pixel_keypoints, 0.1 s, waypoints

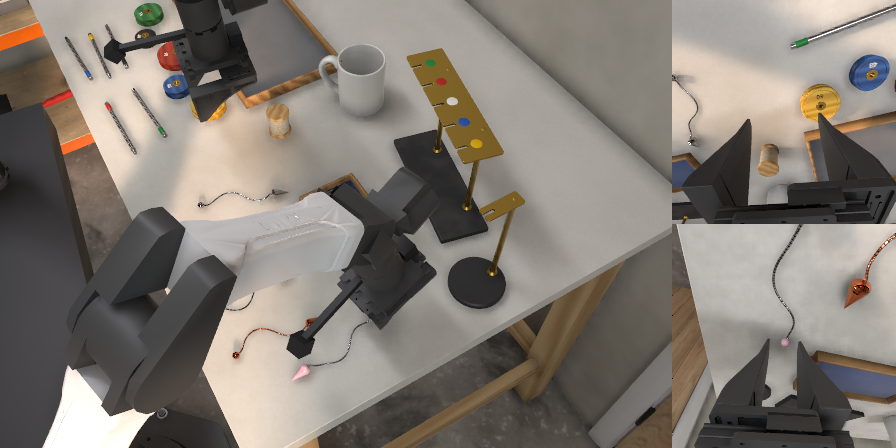R 49 123 872, 27 39 88, -64 -61 46, 31. L -221 -198 1030, 6 53 84, -35 -78 52, 75. Camera 804, -3 -57 -82

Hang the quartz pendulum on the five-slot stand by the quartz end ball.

R513595500546651502525619498
